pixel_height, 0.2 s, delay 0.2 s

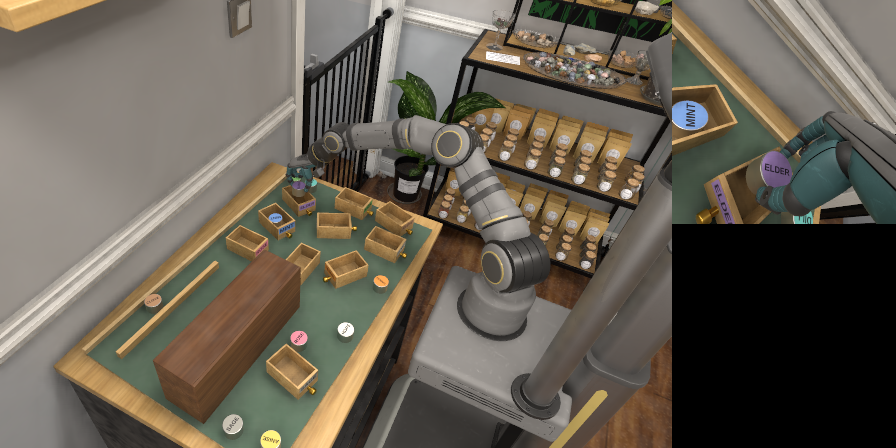R -47 849 1075, 0 100 -1, -87 0 50, 20, tips 13 16 104, 13 61 105, 6 37 54. Base. Camera 939, 5 68 74, 100 -7 0

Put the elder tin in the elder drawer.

R297182086500497500485t501516496i502484496m500500501 B500500500
